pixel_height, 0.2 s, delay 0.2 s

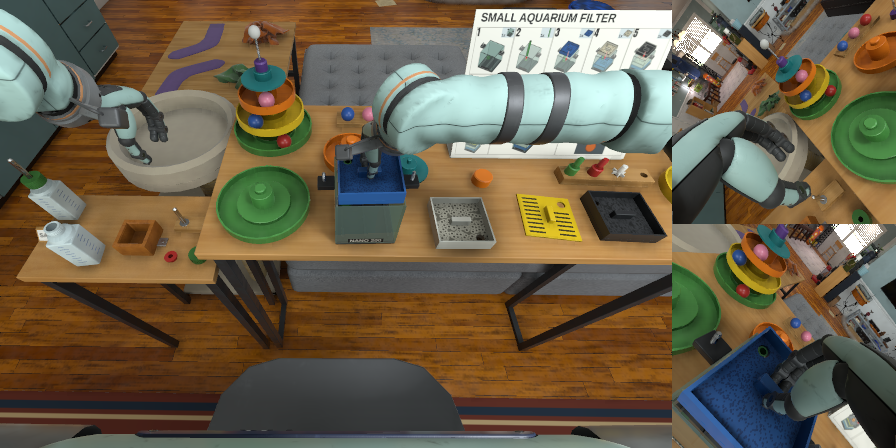R 60 389 373, -1 100 -4, -11 4 99, 7, tips 14 29 105, 20 49 105, 6 47 105. L -271 315 346, 0 100 0, -5 0 -100, 34, tips 12 -16 104, 20 -63 106, 5 -63 106. Base. Head 0 54. Camera 544, 0 83 55, 100 0 0

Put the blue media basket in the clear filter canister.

R369172144500500500493t499517494i499495498m498490495 L151145229500500500499t500500500i500500500m500499500 B500500500 E499500
